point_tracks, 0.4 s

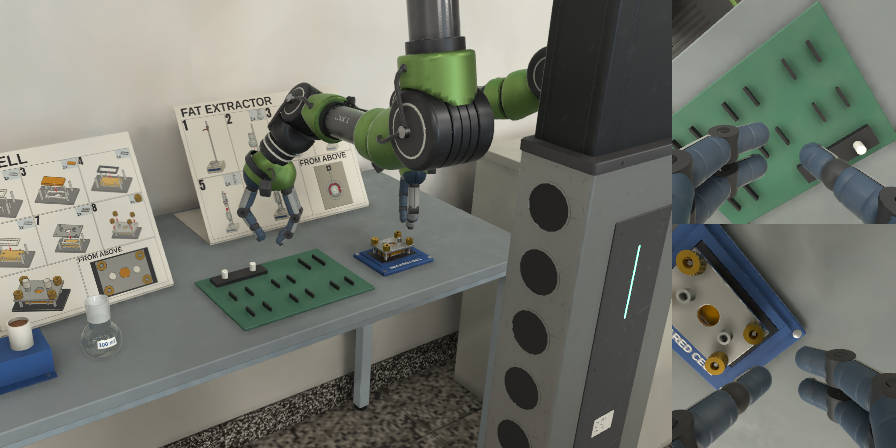R 154 -12 1561, -3 91 41, -2 -41 91, 16, tips 0 -17 146, 12 16 147, -12 16 147. L -114 16 1316, -1 91 41, -99 -6 9, 20, tips 0 19 145, 12 -18 147, -12 -18 147. Base. Camera 681, 2 -92 -40
0: (412.6, 163.0, 1.512)
1: (409.6, 220.6, 1.545)
2: (407.8, 213.7, 1.578)
3: (0.000, -0.017, 0.146)
4: (0.012, 0.016, 0.147)
5: (-0.012, 0.016, 0.147)
10: (268.7, 168.1, 1.267)
11: (259.1, 231.5, 1.318)
12: (281.2, 232.9, 1.314)
13: (0.000, 0.019, 0.145)
14: (0.012, -0.018, 0.147)
15: (-0.012, -0.018, 0.147)
base: (0.000, 0.000, 0.000)

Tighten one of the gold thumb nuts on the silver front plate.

0: (407.1, 164.8, 1.506)
1: (411.1, 221.3, 1.545)
2: (396.0, 217.5, 1.562)
3: (0.000, -0.017, 0.145)
10: (252.0, 168.8, 1.247)
11: (241.6, 234.4, 1.293)
12: (264.4, 233.6, 1.298)
14: (0.012, -0.017, 0.146)
15: (-0.012, -0.018, 0.146)
